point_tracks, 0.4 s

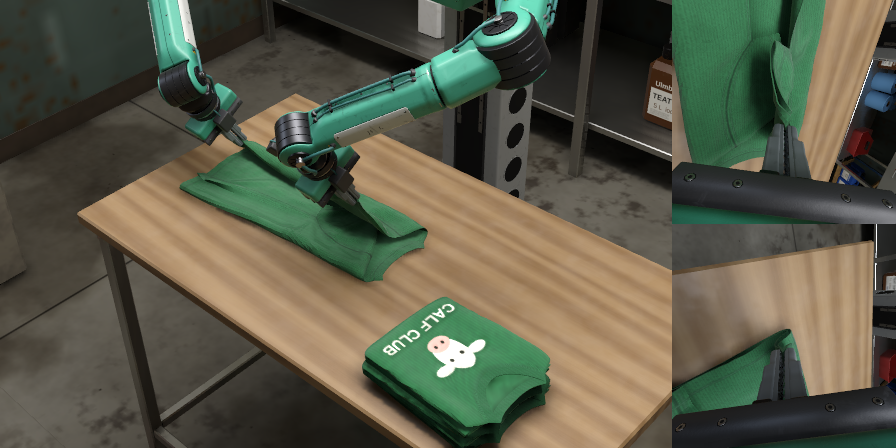R -201 -176 2097, 43 42 80, 58 -80 11, 3. L 26 -49 1835, 43 42 80, 58 -80 11, 3. Base. Camera 1177, -5 -79 -61
0: (205.9, 107.5, 2.002)
1: (233.6, 141.9, 2.096)
2: (240.4, 132.8, 2.099)
10: (319.8, 164.9, 1.739)
11: (353.0, 190.9, 1.836)
12: (345.7, 201.0, 1.833)
base: (0.000, 0.000, 0.000)

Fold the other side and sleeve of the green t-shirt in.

0: (200.5, 117.7, 2.003)
1: (231.5, 147.8, 2.099)
2: (237.4, 139.0, 2.100)
10: (308.6, 188.8, 1.742)
11: (345.1, 209.2, 1.839)
12: (338.6, 219.1, 1.838)
